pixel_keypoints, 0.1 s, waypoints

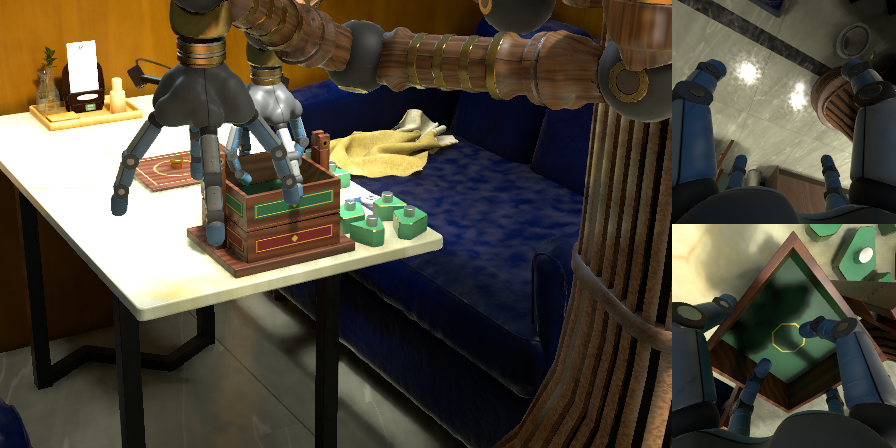R -132 -99 2135, -2 91 41, 51 36 -78, 194, tips 0 -94 179, 42 0 179, 0 119 174, -42 0 179. L -167 -33 1440, -2 92 39, -20 -39 90, 195, tips 0 110 179, 110 0 179, 0 -110 179, -110 0 179. Base. Camera 895, 2 -92 -39

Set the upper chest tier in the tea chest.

R430333501407398499455449504t500519502i500500500m500475509r500500500 L369327500363418500379509500 B500500500
